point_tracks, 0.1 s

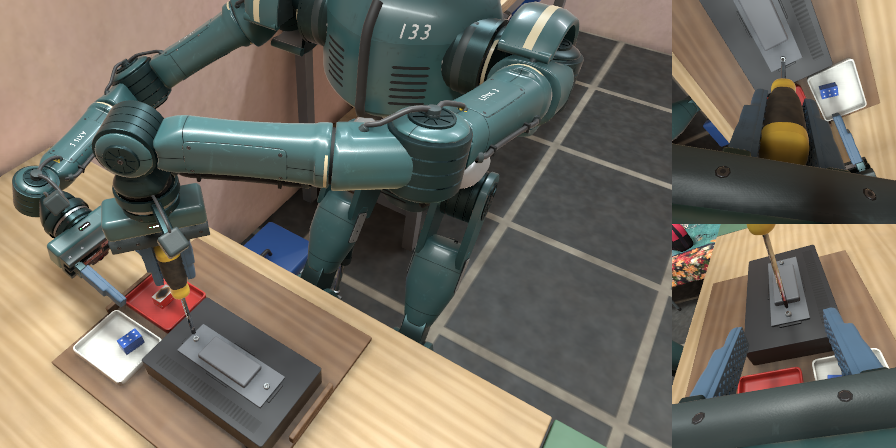R -291 83 806, 77 63 -9, -56 60 -57, 66. L -208 60 704, -1 70 71, -96 20 -21, 29. Base. Camera 773, 0 -69 -72
0: (78.0, 227.5, 0.817)
1: (159.0, 260.5, 0.830)
2: (114.3, 298.9, 0.781)
10: (150.9, 202.0, 0.618)
11: (153.1, 274.1, 0.699)
12: (191.9, 265.7, 0.709)
base: (0.000, 0.000, 0.000)

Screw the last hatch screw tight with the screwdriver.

0: (78.0, 227.6, 0.817)
1: (159.0, 260.6, 0.830)
2: (114.3, 299.0, 0.781)
10: (151.3, 203.1, 0.619)
11: (164.8, 272.5, 0.703)
12: (180.9, 269.0, 0.707)
